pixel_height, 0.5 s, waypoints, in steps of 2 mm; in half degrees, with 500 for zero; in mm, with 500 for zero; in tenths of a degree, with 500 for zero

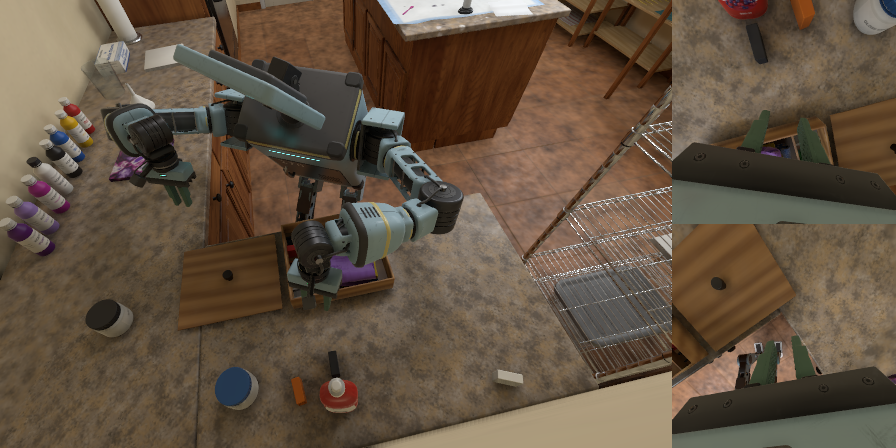R -462 669 563, -5 99 -16, -99 -2 17, 22. L -84 734 287, -5 98 -18, -96 1 29, 40. Base. Camera 1763, -4 82 57, 100 5 0

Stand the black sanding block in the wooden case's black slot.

R182200547 L330359492490448501500 B500500500
